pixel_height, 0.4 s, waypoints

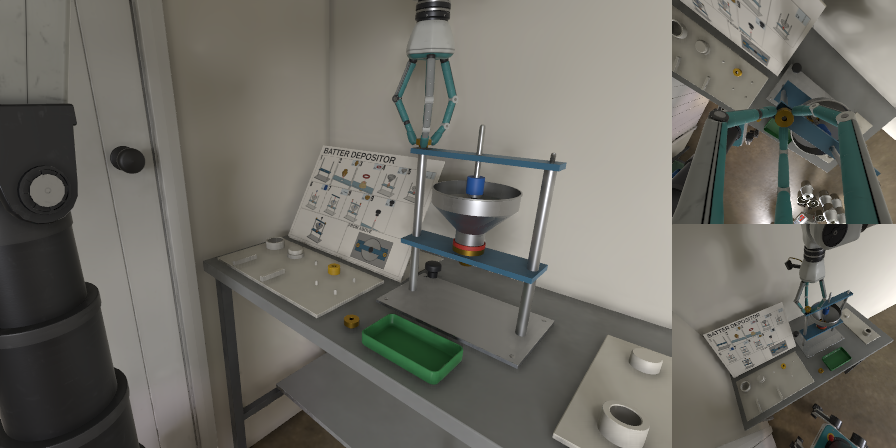R 169 79 745, 0 100 0, 79 0 -62, 27, tips 0 -20 199, 17 11 199, -18 10 200. Base. Camera 402, 0 32 95, 100 0 0

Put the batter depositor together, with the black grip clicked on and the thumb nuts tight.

R423139322500390500507t500496500i503501500m497503500 B500500500
